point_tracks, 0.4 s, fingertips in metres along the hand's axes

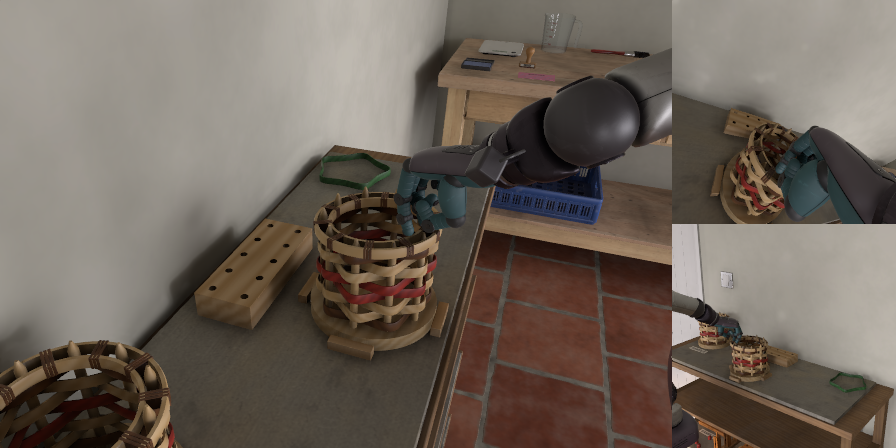R 93 6 650, -23 76 61, -65 -58 48, 0, tips 21 44 80, 18 51 123, 6 44 75, -12 52 120, -22 39 60. Base. Camera 525, 1 -86 -52
0: (447.5, 142.8, 0.577)
1: (418.2, 232.7, 0.645)
2: (406.2, 222.9, 0.655)
3 thumb: (0.021, 0.044, 0.080)
4 index: (0.018, 0.051, 0.123)
5 middle: (0.006, 0.044, 0.075)
6 ring: (-0.012, 0.052, 0.120)
7 little: (-0.022, 0.039, 0.060)
base: (0.000, 0.000, 0.000)

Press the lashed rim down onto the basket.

0: (446.4, 149.3, 0.580)
1: (417.7, 238.0, 0.648)
2: (405.8, 228.2, 0.658)
4 index: (0.019, 0.051, 0.123)
5 middle: (0.007, 0.043, 0.074)
6 ring: (-0.013, 0.052, 0.120)
